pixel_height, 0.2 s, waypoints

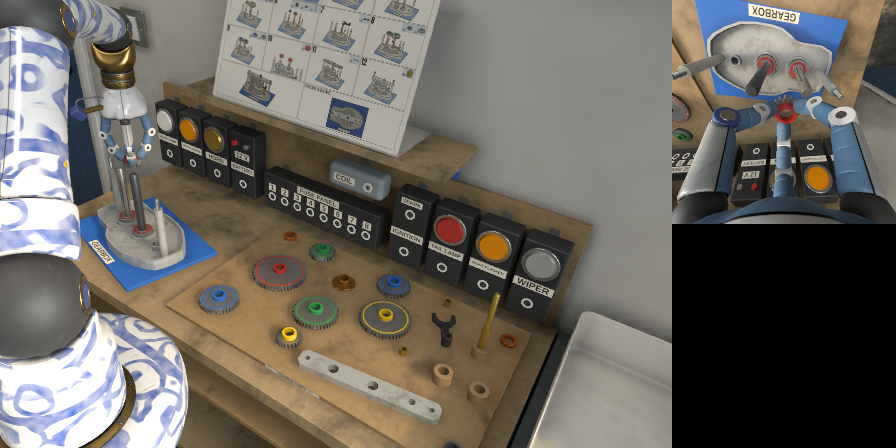R -390 495 974, 0 100 1, -34 0 94, 21, tips 0 -17 146, 18 10 146, -16 9 146. Base. Camera 685, 4 55 84, 100 -7 0

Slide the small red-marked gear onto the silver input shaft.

R123154188499501499485t500503499i491496496m509498496 B500500499
